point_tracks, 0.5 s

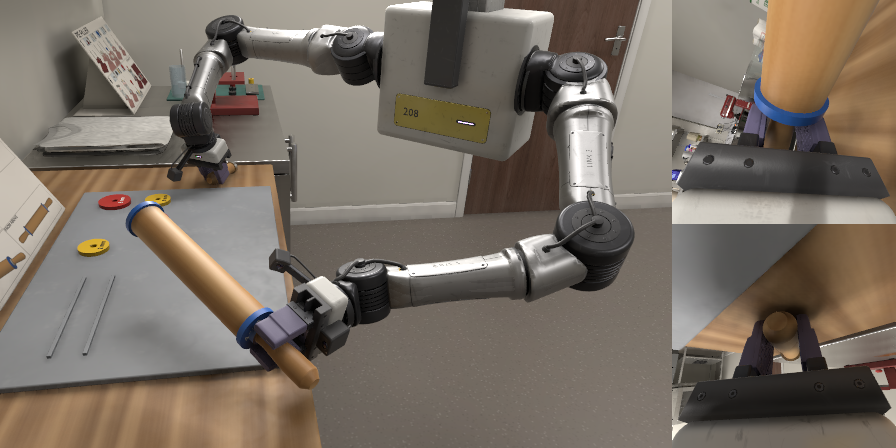R -292 -121 1302, 14 62 77, -92 -20 33, 28. L -81 146 647, -70 29 -66, -22 78 58, 31. Base. Camera 517, 3 -89 -46
0: (198.7, 136.6, 1.210)
1: (223.7, 175.1, 1.294)
2: (206.9, 171.6, 1.311)
10: (336.6, 304.7, 0.726)
11: (264.8, 356.8, 0.662)
12: (271.2, 329.3, 0.632)
base: (0.000, 0.000, 0.000)

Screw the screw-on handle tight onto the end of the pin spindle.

0: (197.2, 129.4, 1.191)
1: (215.2, 169.2, 1.279)
2: (208.1, 167.3, 1.286)
10: (336.4, 304.1, 0.725)
11: (264.9, 353.4, 0.659)
12: (270.5, 331.4, 0.634)
